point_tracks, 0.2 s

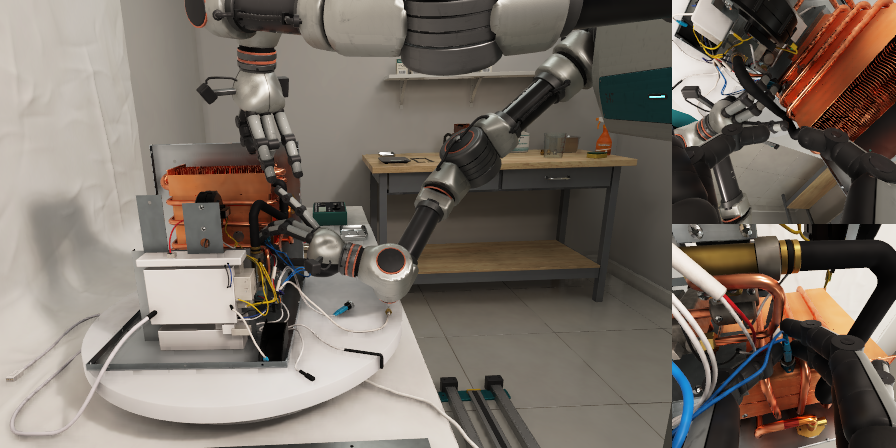R -126 29 831, -95 -22 22, 15 -94 -31, 3, tips 0 -9 145, 23 6 146, 0 12 147, -23 90 139. L -135 -115 762, -9 85 51, -54 -47 69, 23, tips 0 21 129, 23 -103 129, 0 -20 131, -23 -102 129. Base. Camera 475, -3 -97 -26
0: (328.4, 253.5, 0.805)
1: (267.1, 244.0, 0.835)
2: (268.3, 232.5, 0.828)
3: (0.000, -0.009, 0.145)
4: (0.023, 0.006, 0.146)
5: (0.000, 0.012, 0.147)
6: (-0.023, 0.090, 0.139)
10: (255.9, 85.0, 0.701)
11: (250.8, 151.4, 0.777)
12: (261.5, 160.7, 0.747)
13: (0.000, 0.021, 0.129)
14: (0.023, -0.103, 0.129)
15: (0.000, -0.020, 0.131)
16: (-0.023, -0.102, 0.129)
base: (0.000, 0.000, 0.000)

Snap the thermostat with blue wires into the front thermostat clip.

0: (328.4, 253.5, 0.805)
1: (267.1, 243.4, 0.834)
2: (268.2, 233.4, 0.828)
3: (0.000, -0.006, 0.143)
5: (0.000, 0.007, 0.145)
10: (255.9, 85.1, 0.701)
11: (250.8, 151.4, 0.777)
12: (261.5, 160.8, 0.747)
15: (0.000, -0.019, 0.131)
16: (-0.023, -0.103, 0.129)
